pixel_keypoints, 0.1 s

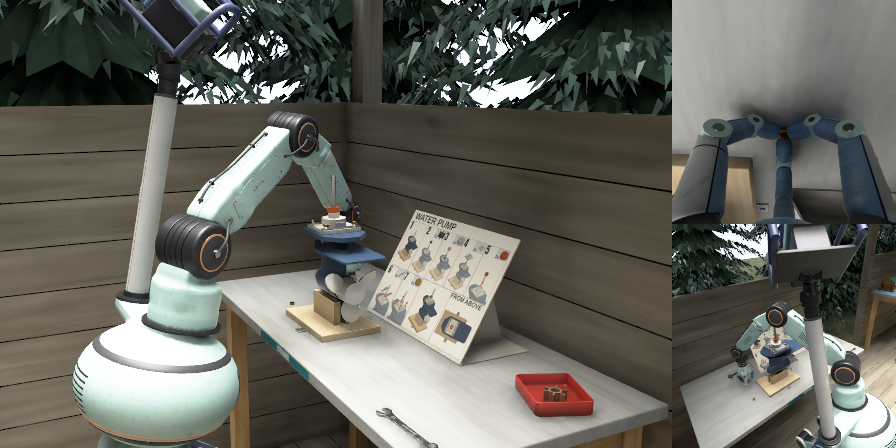R 25 218 1947, 1 98 19, 100 -1 0, 9, tips 0 -13 132, 11 6 132, -11 6 132. Base. Camera 1313, 0 -98 -20

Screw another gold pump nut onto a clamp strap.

R507553500504614500511614500t500505497i492495494m508495494 B500500500
